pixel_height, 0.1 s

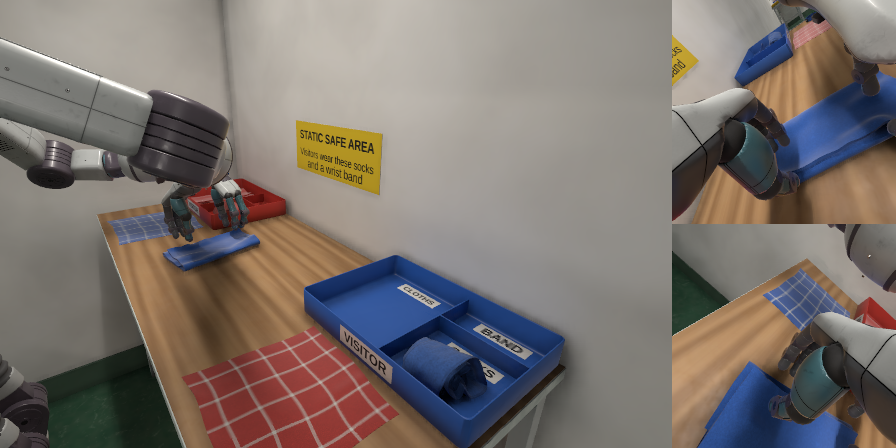R -444 412 985, 9 99 -8, -74 12 67, 42, tips 21 27 153, 30 89 155, 6 89 155. L -334 420 1097, 9 99 -7, -75 12 65, 42, tips 21 -26 154, 30 -89 154, 6 -90 155. Base. Camera 477, 0 36 93, 100 -1 0

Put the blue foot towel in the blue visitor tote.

R183236053499501498499t500500500i500501500m500500500 L231223050498502497501t500500500i500499500m500500500 B500500500
